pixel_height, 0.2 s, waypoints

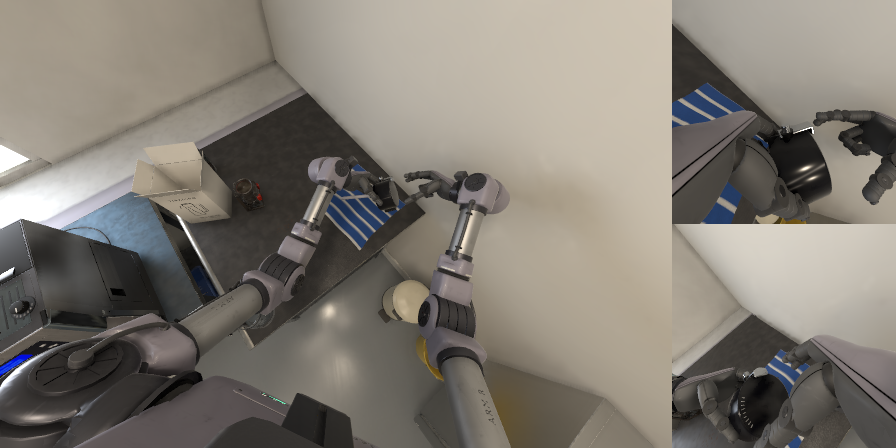R 231 624 363, -84 55 -1, 21 34 92, 96, tips 15 -12 123, 26 105 124, 5 106 125, -11 40 66, -27 38 60. L 152 668 364, 76 36 -54, -32 -53 -79, 86, tips 15 0 125, 25 -101 126, 5 -101 125, -15 -96 122, -38 -94 107. Base. Head 21 69. Camera 908, 0 93 36, 100 0 0

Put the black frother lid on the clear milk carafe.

R395192259499499500500t500500500r500500500l500500501 L380194241500500500485t504449492i498528503m500521500r500500500l500500500 B500500500
